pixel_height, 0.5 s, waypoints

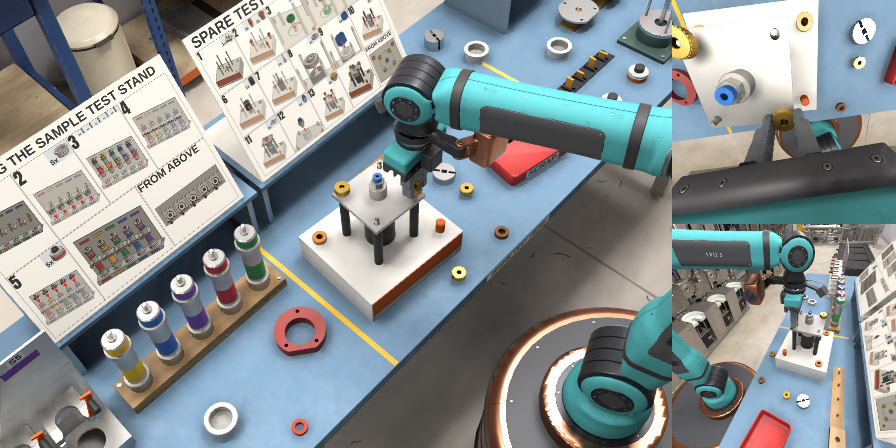R 62 1005 825, 0 100 0, 66 0 75, 24. Camera 1216, -6 80 60, 100 7 0

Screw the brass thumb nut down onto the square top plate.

R413184211500627500476
